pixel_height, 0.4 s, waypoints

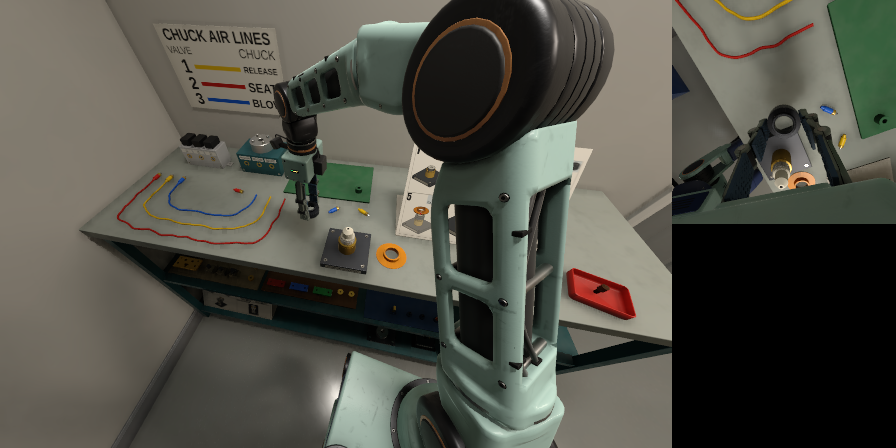R -75 452 454, -1 100 1, 32 -1 95, 53. Base. Camera 567, 0 76 65, 100 0 0

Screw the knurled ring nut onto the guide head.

R331207156499404498486 B500500500
